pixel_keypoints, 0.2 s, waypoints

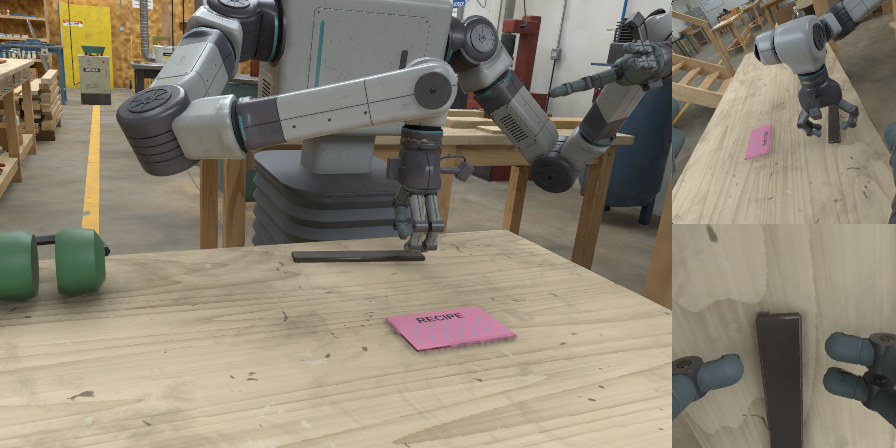R 112 32 866, -6 95 29, 20 30 -93, 46, tips 0 -32 130, 12 31 131, -12 31 130. L 394 -228 875, -89 25 -39, -37 13 92, 126, tips 0 75 145, 12 -74 147, -12 -74 147. Camera 301, 6 -95 -29

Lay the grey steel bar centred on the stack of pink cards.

R578423504563527506578551501t500500500i500500500m500500500 L808260500720301500795248500
